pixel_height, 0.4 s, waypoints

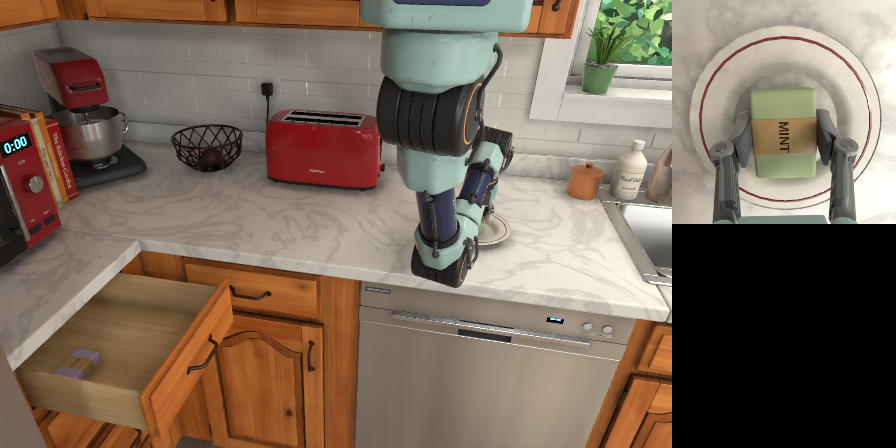R 345 588 1068, 3 95 32, 100 0 -8, 54. Camera 800, 0 50 87, 100 -1 0

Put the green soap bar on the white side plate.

R470221198500500500490
